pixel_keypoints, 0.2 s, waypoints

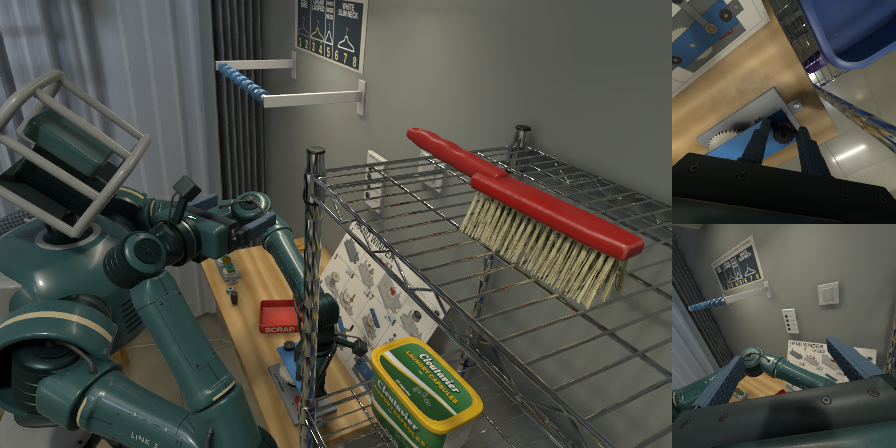R -159 -22 769, 47 -33 82, 88 26 -40, 110. L -43 351 984, -5 88 46, -34 42 -84, 36. Base. Camera 850, 5 -88 -47

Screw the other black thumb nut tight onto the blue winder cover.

R350516500 L481682500480762499478732501 B500500500
